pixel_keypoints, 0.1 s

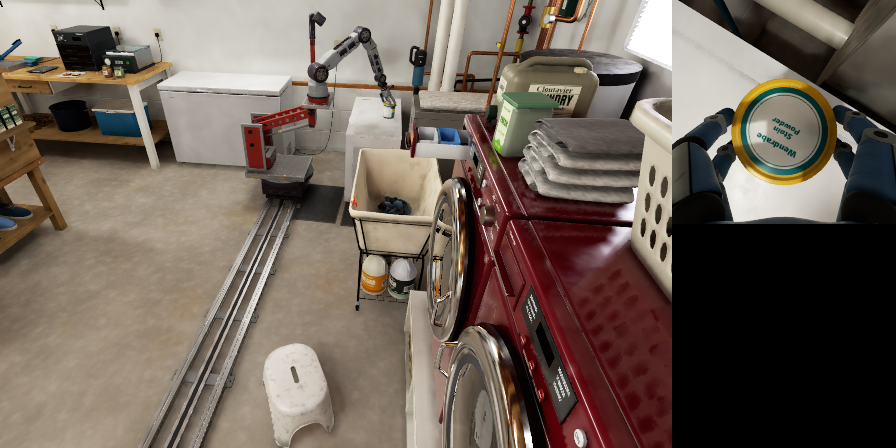R 454 -1018 3260, 39 62 68, 45 52 -73, 106, tips 18 -61 146, 18 61 146, -18 54 147, -18 -55 147. Base. Camera 1785, 1 -82 -58

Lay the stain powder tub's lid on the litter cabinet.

R548302500549318497555322503t500527502i500456497m500463497r500538497 B500500500
